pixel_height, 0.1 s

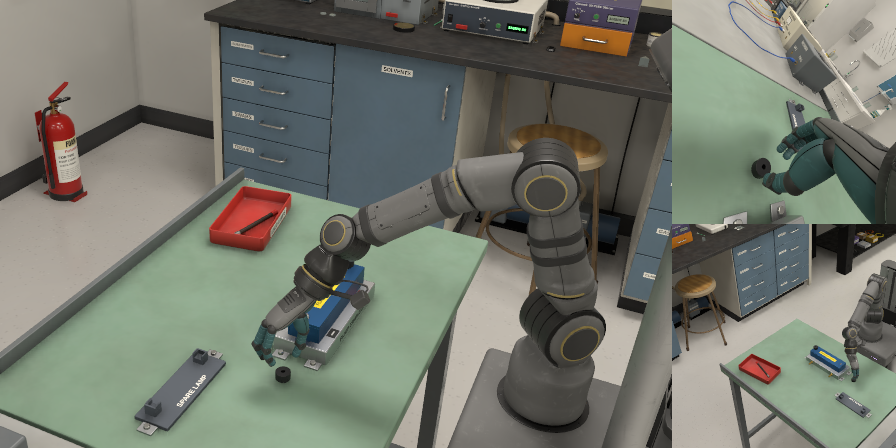R -44 790 940, 0 100 0, -89 0 -45, 31, tips 13 18 105, 17 61 105, 4 61 105. Base. Camera 842, 3 50 86, 100 -5 0

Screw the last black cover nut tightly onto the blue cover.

R283354051500499500501t500500499i500500500m500500500 B500500500
